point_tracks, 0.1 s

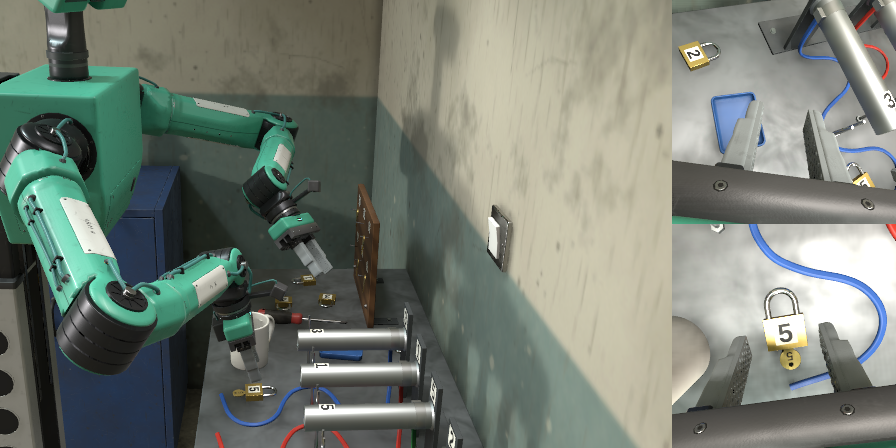R -154 265 1371, 24 89 38, 16 35 -92, 54. L -31 90 1491, 57 80 -19, -45 11 -88, 33. Base. Camera 1622, 4 -94 -35
0: (234.0, 310.6, 1.325)
1: (251.5, 354.5, 1.405)
2: (253.8, 375.7, 1.337)
10: (287.1, 220.2, 1.514)
11: (313.8, 269.6, 1.468)
12: (326.0, 265.2, 1.515)
base: (0.000, 0.000, 0.000)

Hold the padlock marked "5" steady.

0: (233.2, 315.6, 1.330)
1: (251.3, 359.2, 1.410)
2: (252.9, 380.5, 1.342)
10: (284.7, 221.8, 1.508)
11: (309.9, 271.1, 1.457)
12: (323.2, 267.4, 1.503)
base: (0.000, 0.000, -0.001)
